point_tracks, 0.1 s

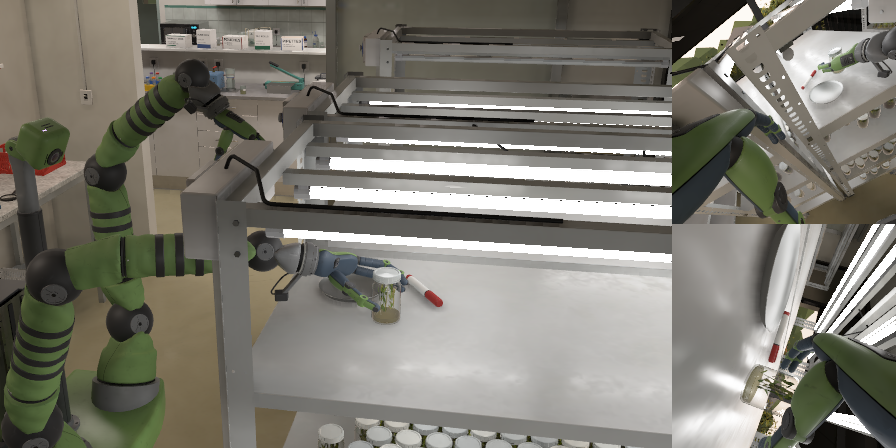R 97 135 1458, 82 46 -34, 50 -30 81, 97, tips 15 -14 143, 23 97 144, 6 99 144. L -222 -111 1779, 0 94 35, -98 -6 17, 118, tips 15 27 141, 23 -110 144, 6 -110 144. Camera 688, 0 -94 -35
0: (334.1, 263.8, 1.499)
1: (371.4, 306.0, 1.411)
2: (399.1, 282.9, 1.506)
3: (0.015, -0.014, 0.143)
4: (0.023, 0.097, 0.144)
5: (0.006, 0.099, 0.144)
10: (237.3, 124.3, 1.737)
11: (211.1, 173.5, 1.790)
12: (268.4, 176.6, 1.767)
13: (0.015, 0.027, 0.141)
14: (0.023, -0.110, 0.144)
15: (0.006, -0.110, 0.144)

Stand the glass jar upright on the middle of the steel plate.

0: (335.9, 264.2, 1.497)
1: (374.2, 305.9, 1.411)
2: (400.5, 283.7, 1.501)
3: (0.015, -0.012, 0.144)
4: (0.023, 0.096, 0.144)
5: (0.006, 0.097, 0.144)
10: (237.3, 124.3, 1.737)
11: (211.1, 173.5, 1.791)
12: (268.4, 176.6, 1.768)
